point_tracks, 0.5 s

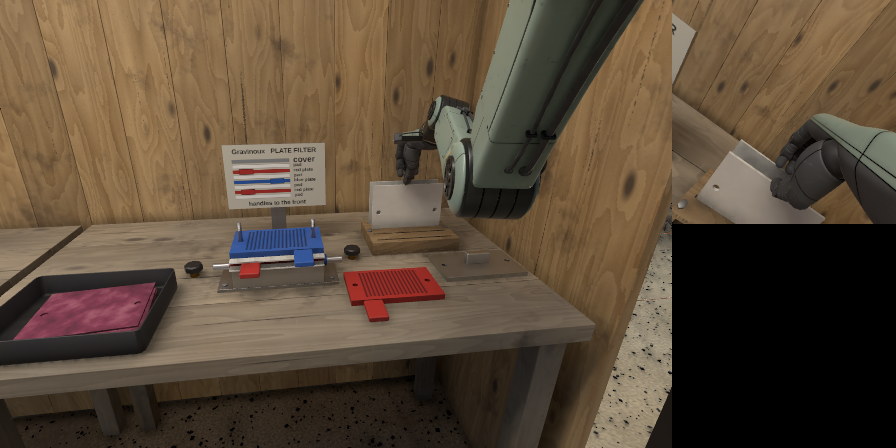R 188 -134 1008, -5 75 66, -13 -66 74, 16, tips 20 37 148, 27 72 149, 5 73 149, -16 75 145. Base. Camera 1261, 0 -93 -37
0: (412.1, 134.0, 0.929)
1: (405.8, 177.7, 0.995)
2: (402.3, 170.2, 1.022)
3: (0.020, 0.037, 0.148)
4: (0.027, 0.072, 0.149)
5: (0.005, 0.073, 0.149)
6: (-0.016, 0.075, 0.145)
base: (0.000, 0.000, 0.000)

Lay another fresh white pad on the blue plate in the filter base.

0: (411.6, 141.4, 0.932)
1: (405.4, 184.5, 0.998)
2: (401.9, 176.7, 1.026)
3: (0.019, 0.038, 0.148)
4: (0.027, 0.074, 0.150)
5: (0.005, 0.073, 0.150)
6: (-0.016, 0.074, 0.146)
